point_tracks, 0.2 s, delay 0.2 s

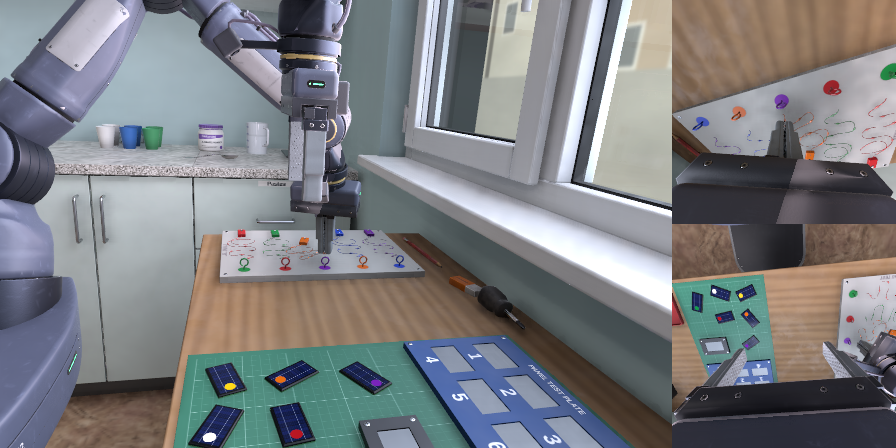R -39 -52 529, -6 96 27, -22 -27 94, 110. L -19 38 794, -2 87 49, -98 -10 14, 1. Camera 282, 6 -96 -27
0: (306.9, 71.3, 0.497)
1: (311.6, 189.8, 0.468)
2: (294.8, 169.5, 0.590)
10: (325.1, 182.4, 0.736)
11: (318.5, 243.9, 0.796)
12: (330.2, 245.2, 0.793)

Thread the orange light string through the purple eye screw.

0: (306.9, 71.3, 0.496)
1: (311.6, 189.9, 0.468)
2: (294.8, 169.5, 0.589)
10: (325.6, 190.6, 0.731)
11: (319.4, 251.1, 0.793)
12: (330.7, 252.4, 0.790)
